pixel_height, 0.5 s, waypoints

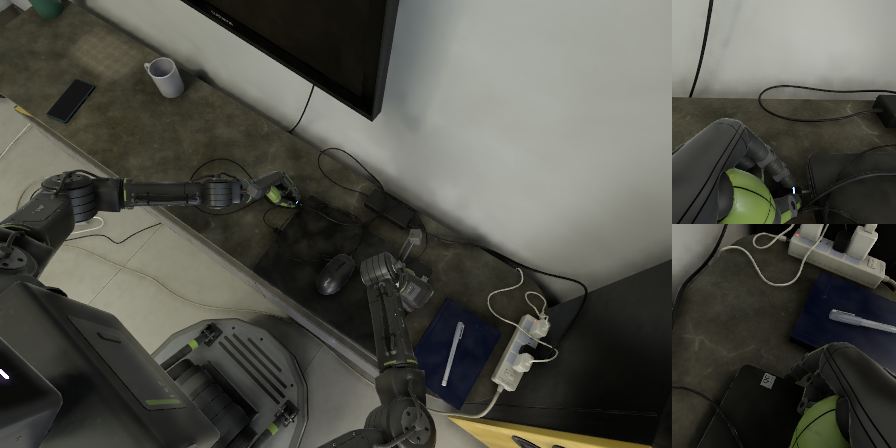R 188 1003 260, 2 91 40, 80 23 -55, 51, tips 15 2 124, 15 92 126, 6 44 74, -10 40 66, -21 39 59. L -108 1011 484, 60 77 -23, -36 0 -93, 0, tips 14 -37 124, 17 -56 126, 7 -45 62, -11 -43 56, -22 -42 51. Camera 1029, 0 93 38, 100 0 0

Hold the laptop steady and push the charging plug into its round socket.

R410280025500500500499t498500500i500499500m500500500r500500500l500500500 L295199016500518500501t502481493i503521491m500500500r500500500l501500500
